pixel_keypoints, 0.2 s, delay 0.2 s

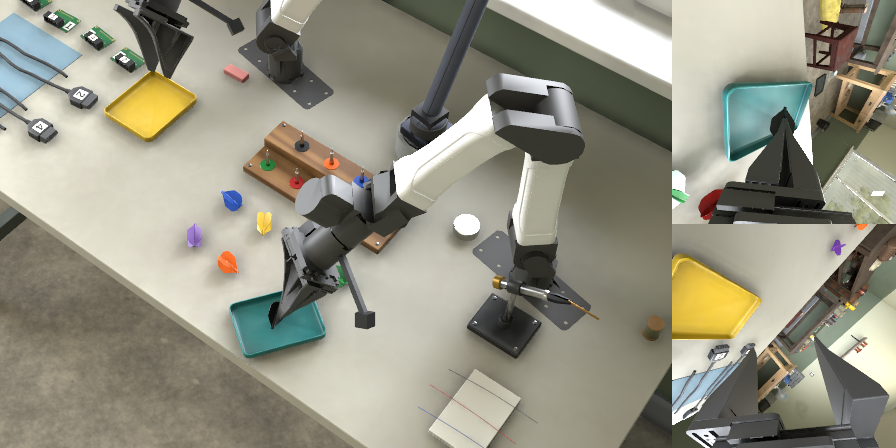R -289 -258 1725, -40 91 5, 48 26 -84, 75. L -76 131 1561, -69 58 43, -65 -23 -73, 0. Camera 1371, 4 -59 -80

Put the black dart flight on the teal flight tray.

L504565502444630502453634502
